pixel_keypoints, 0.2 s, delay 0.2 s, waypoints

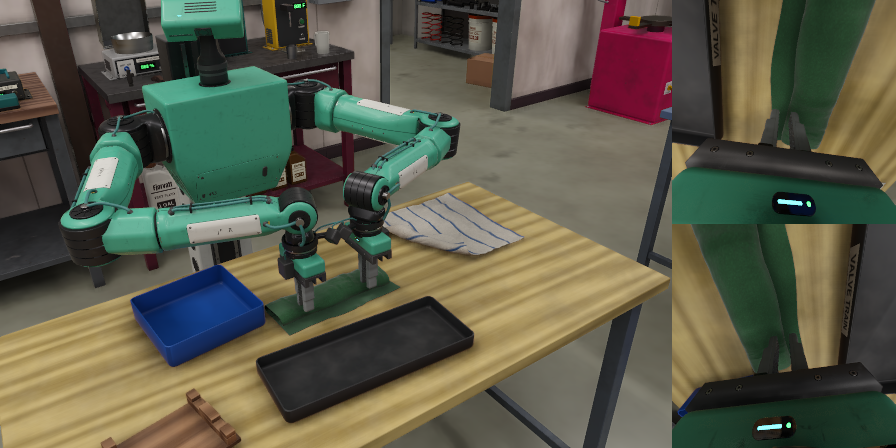R -62 158 1167, 5 88 48, 50 39 -77, 16. L 69 118 1230, 5 88 48, -49 -40 77, 15. Base. Camera 736, -4 -88 -48

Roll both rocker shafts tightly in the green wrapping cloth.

R450519542452587540459599541 L514490541513556538520566539 B500499500
